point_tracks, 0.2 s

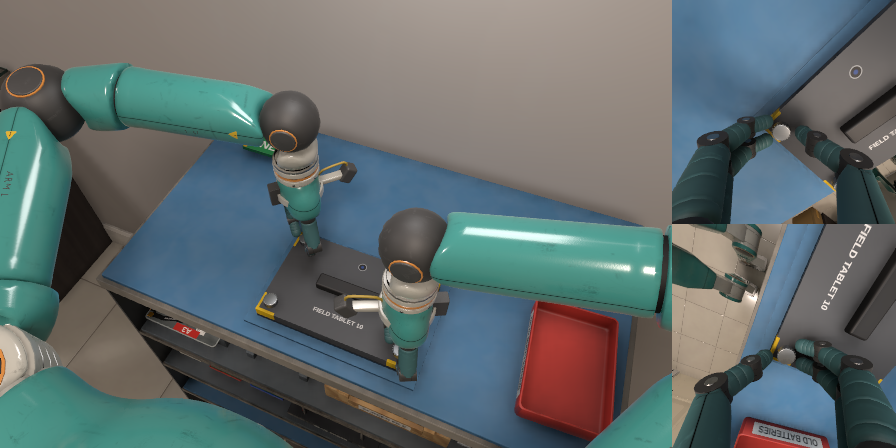R 85 165 686, 4 62 78, -4 -78 62, 24, tips 0 -21 146, 12 20 146, -12 20 147. L -46 20 804, 4 60 80, 32 75 -58, 24, tips 0 21 146, 12 -20 147, -12 -20 146. Base. Camera 700, -4 -61 -79
0: (406.2, 303.1, 0.592)
1: (401.7, 364.5, 0.673)
2: (397.9, 333.2, 0.700)
3: (0.000, -0.021, 0.146)
4: (0.012, 0.020, 0.146)
5: (-0.012, 0.020, 0.147)
10: (298.1, 184.6, 0.709)
11: (309.6, 247.1, 0.791)
12: (301.5, 225.5, 0.817)
13: (0.000, 0.021, 0.146)
14: (0.012, -0.020, 0.147)
15: (-0.012, -0.020, 0.146)
base: (0.000, 0.000, 0.000)

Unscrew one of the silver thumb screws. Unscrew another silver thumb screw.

0: (405.0, 303.4, 0.592)
1: (392.1, 362.5, 0.675)
2: (405.0, 334.1, 0.698)
3: (0.000, -0.021, 0.145)
4: (0.012, 0.021, 0.146)
5: (-0.012, 0.021, 0.147)
10: (296.0, 184.7, 0.709)
11: (301.0, 248.0, 0.791)
12: (306.8, 225.2, 0.817)
14: (0.012, -0.019, 0.147)
